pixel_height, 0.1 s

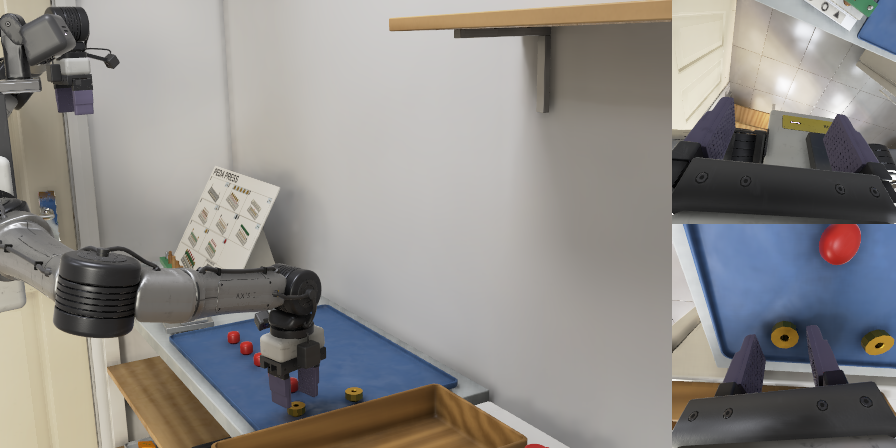R -84 553 1212, 0 100 0, 72 0 69, 46. L -562 128 1746, 0 100 0, 60 0 -80, 94. Base. Camera 596, -1 22 97, 100 3 0

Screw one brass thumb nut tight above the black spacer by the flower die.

R294392041500500499500 L074107468
